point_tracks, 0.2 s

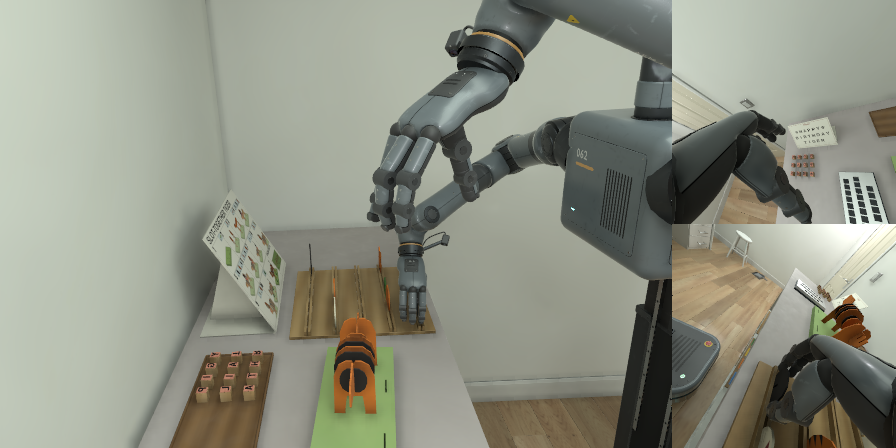R 203 218 1311, 5 94 34, -14 34 -93, 48, tips 17 15 124, 26 78 125, 6 82 126, -15 77 121. L 97 -24 549, 5 94 34, 85 -21 47, 96, tips 17 13 122, 29 -106 123, 6 -107 125, -18 -107 121. Base. Camera 701, -4 -94 -34
0: (416.5, 266.4, 1.270)
1: (416.2, 303.6, 1.343)
2: (416.2, 317.1, 1.279)
3: (0.017, 0.015, 0.124)
4: (0.026, 0.078, 0.125)
5: (0.006, 0.082, 0.126)
6: (-0.015, 0.077, 0.121)
10: (429.2, 81.6, 0.508)
11: (468.1, 189.6, 0.576)
12: (382.4, 211.1, 0.521)
13: (0.017, 0.013, 0.122)
14: (0.029, -0.106, 0.123)
15: (0.006, -0.107, 0.125)
16: (-0.018, -0.107, 0.121)
base: (0.000, 0.000, 0.000)

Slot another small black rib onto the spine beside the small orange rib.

0: (416.5, 265.1, 1.269)
1: (416.2, 302.6, 1.341)
2: (416.2, 315.7, 1.279)
3: (0.017, 0.018, 0.124)
4: (0.026, 0.076, 0.125)
5: (0.006, 0.089, 0.127)
6: (-0.016, 0.084, 0.121)
10: (429.1, 81.6, 0.508)
11: (468.0, 189.6, 0.576)
12: (382.3, 211.0, 0.521)
